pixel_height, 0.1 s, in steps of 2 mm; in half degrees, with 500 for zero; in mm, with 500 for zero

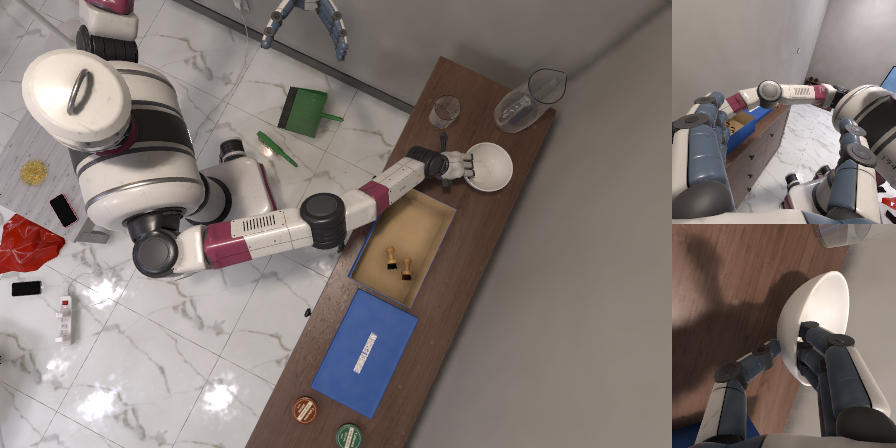R 388 1097 279, 69 72 9, 72 -69 7, 0, tips 0 -11 144, 23 10 146, 0 6 145, -23 9 147. L -58 696 430, -3 7 -100, -99 -12 2, 126, tips 0 76 145, 23 -74 147, 0 -74 147, -23 -74 147. Camera 1964, 0 99 11, 100 0 0

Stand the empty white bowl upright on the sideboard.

R461170428503500496500t500517492i500483491m500491495r500486493 L304043634
